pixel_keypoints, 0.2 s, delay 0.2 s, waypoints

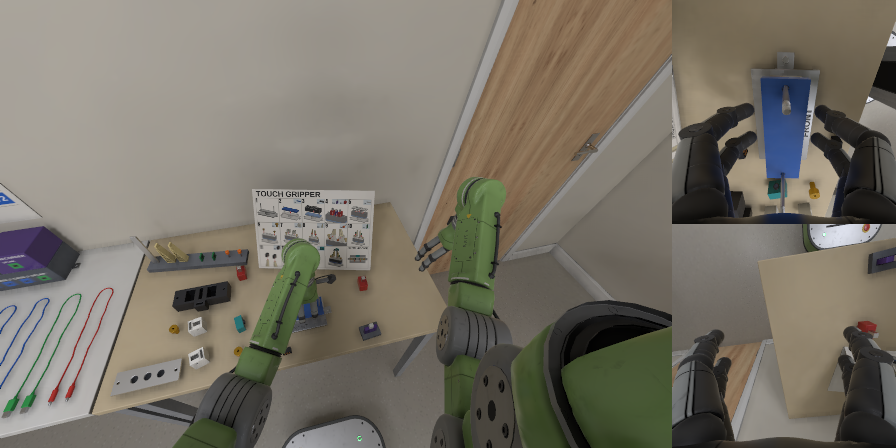R 321 107 749, 0 67 74, -99 8 -7, 126, tips 18 -74 147, 18 74 147, -18 74 147, -18 -74 147. L -92 250 790, -3 68 73, 22 72 -66, 66, tips 18 41 146, 18 -41 146, -18 -41 147, -18 41 147. Base. Camera 826, 0 -67 -74

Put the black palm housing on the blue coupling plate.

R621514499630549500583556500i500500500m500500500r500500500 L452565413459623414455579430t500502501i500498501m500498500r500502500 B500500500
